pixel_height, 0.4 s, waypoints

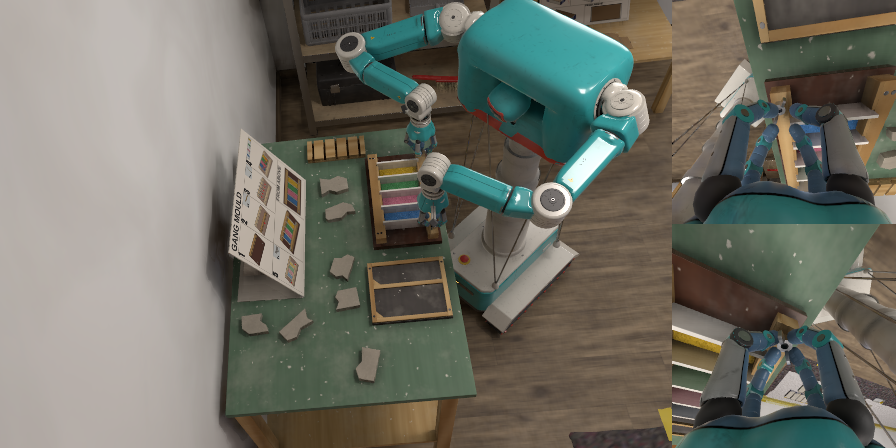R 111 1462 1266, 1 100 0, 96 -1 -28, 16, tips 0 -14 121, 14 0 122, 0 16 122, -14 0 121. L 120 1429 978, 0 100 -1, -75 -1 -66, 22, tips 0 18 123, 17 0 123, 0 -18 123, -18 0 123. Base. Camera 1509, -9 82 56, 99 11 0

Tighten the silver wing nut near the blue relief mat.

R420148048500515501496t500501500i498500500m500497499r501500500 L431218077501505500501t500500500i500500500m500500500r500500500 B500500500
